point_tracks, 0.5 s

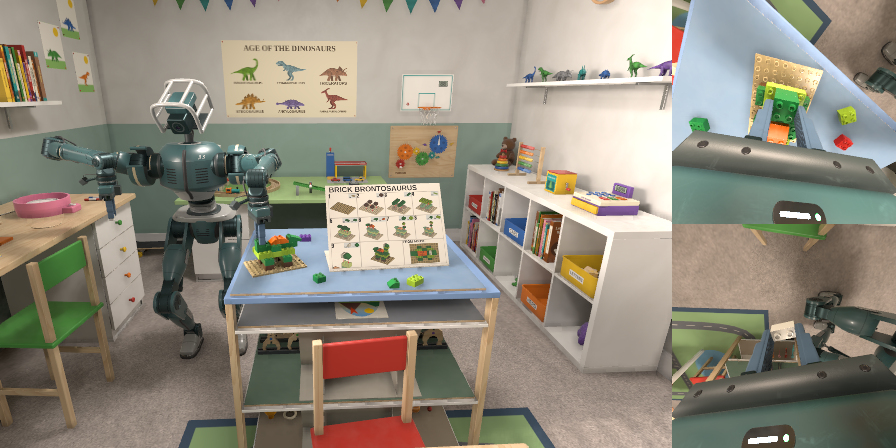R -882 -39 1588, -1 95 30, -31 -29 91, 30. L -256 52 1364, 0 95 30, -44 -27 86, 30. Base. Camera 584, 0 -95 -31
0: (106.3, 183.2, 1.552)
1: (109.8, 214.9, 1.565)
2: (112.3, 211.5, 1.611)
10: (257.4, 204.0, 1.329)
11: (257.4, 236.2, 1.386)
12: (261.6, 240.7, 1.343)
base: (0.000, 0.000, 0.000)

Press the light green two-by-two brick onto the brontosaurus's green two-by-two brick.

0: (106.3, 183.1, 1.551)
1: (110.5, 213.8, 1.578)
2: (111.5, 212.4, 1.597)
10: (257.5, 200.9, 1.325)
11: (257.1, 232.7, 1.387)
12: (261.9, 238.2, 1.334)
